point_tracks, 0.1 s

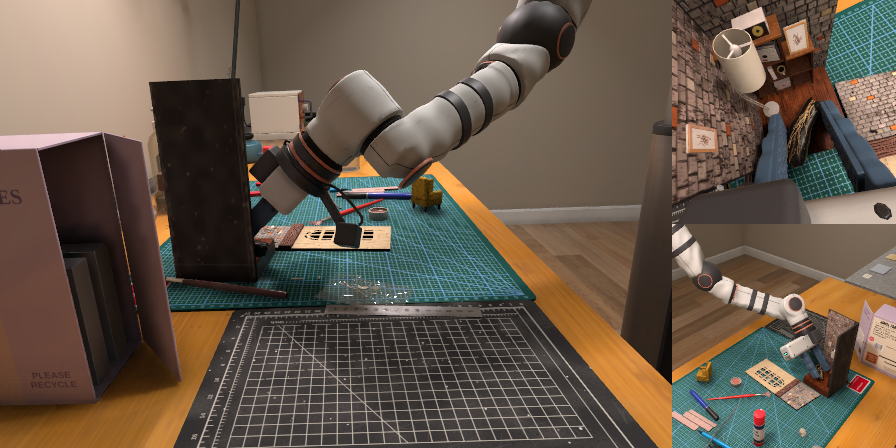R -117 19 557, -68 65 33, 16 -31 94, 37. Camera 228, -4 -95 -31
0: (302.8, 169.4, 0.517)
1: (226.7, 248.1, 0.530)
2: (244.0, 231.5, 0.584)

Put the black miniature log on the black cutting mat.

0: (303.3, 170.2, 0.517)
1: (227.2, 248.9, 0.529)
2: (244.4, 232.3, 0.583)
